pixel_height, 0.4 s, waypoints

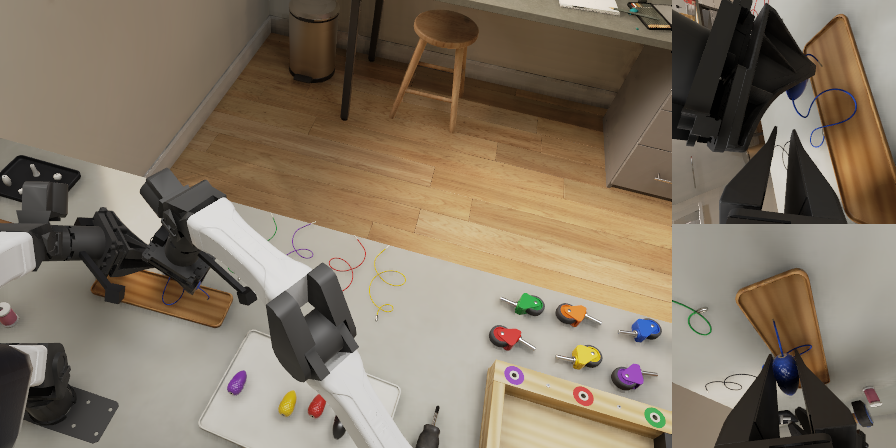R -197 812 525, -33 93 16, -39 2 -92, 24. L -264 774 549, 67 57 47, -48 82 -31, 16. Camera 870, 5 76 64, 100 -7 0

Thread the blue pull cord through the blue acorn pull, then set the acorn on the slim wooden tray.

R193284058500500500496 L143263104499500499512
